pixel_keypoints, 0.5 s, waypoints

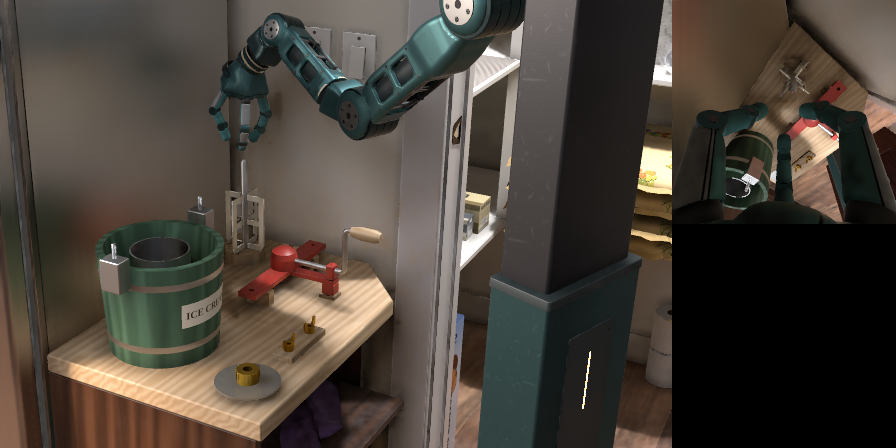R -190 -172 2099, -11 89 45, 93 25 -27, 43, tips 0 -30 152, 25 15 152, -25 15 152. Base. Camera 941, 2 -92 -39

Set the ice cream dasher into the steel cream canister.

R406302520392384518422391514t500500500i501500500m500500500 B500500500
